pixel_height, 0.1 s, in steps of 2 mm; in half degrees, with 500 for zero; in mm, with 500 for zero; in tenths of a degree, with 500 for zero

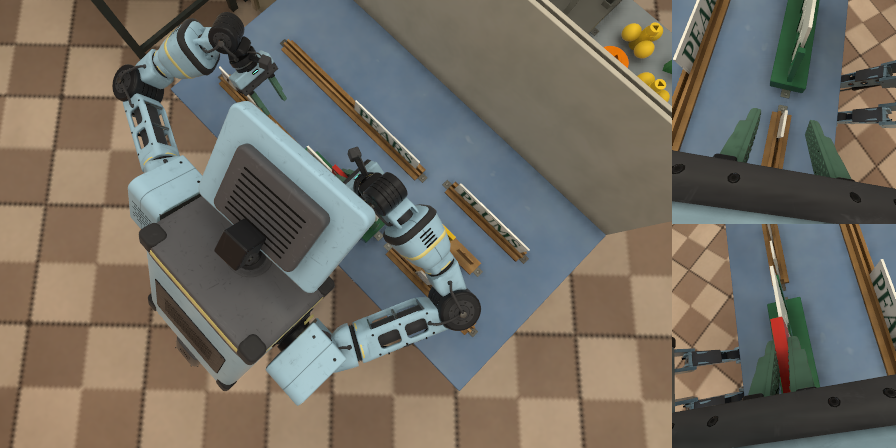R 21 997 293, -41 80 43, 72 0 70, 11. L -164 1022 503, 42 79 -44, -72 0 -69, 50. Base. Camera 2093, 0 99 17, 100 0 0

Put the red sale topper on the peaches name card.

R341176543500500500489 L273102536 B500500500
